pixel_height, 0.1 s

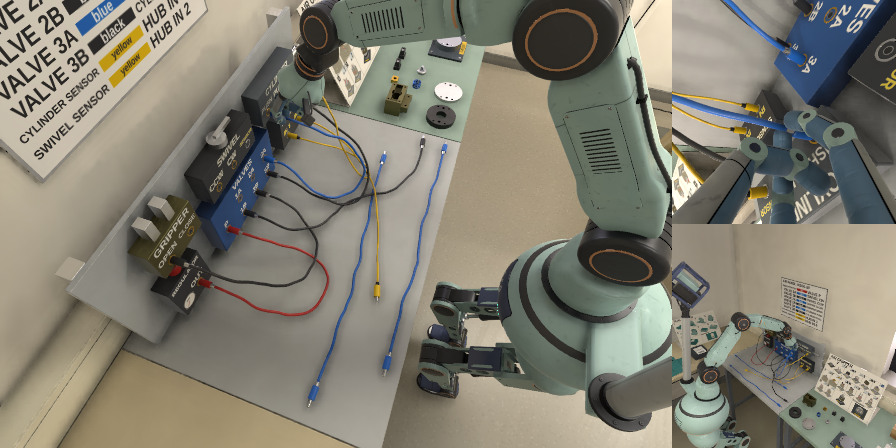R -105 587 627, -39 91 14, -86 -41 30, 16, tips 0 28 101, 11 2 148, -7 2 147. Base. Camera 787, 1 86 51, 100 -1 0

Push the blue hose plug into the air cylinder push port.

R281113201500500500497t500500500i487497495m518496489 B500500500
